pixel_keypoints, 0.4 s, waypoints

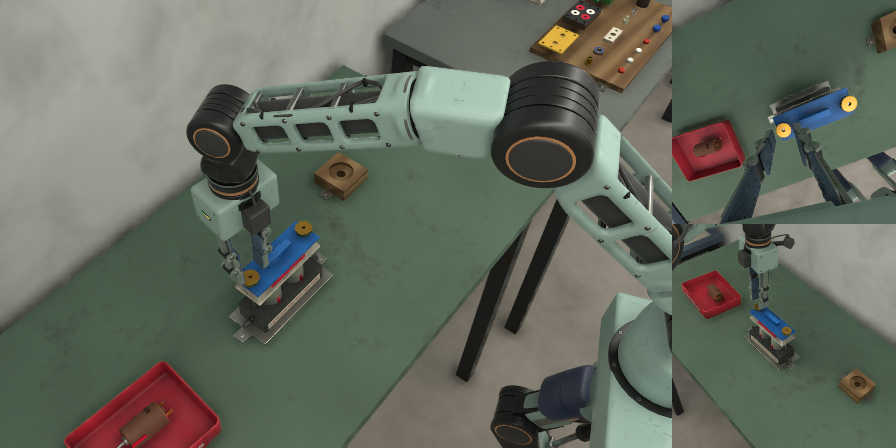R -129 57 986, 0 61 79, 73 -54 42, 32. Base. Camera 1841, 1 -62 -79

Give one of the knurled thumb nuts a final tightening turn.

R405496519399585517427555516 B500500500
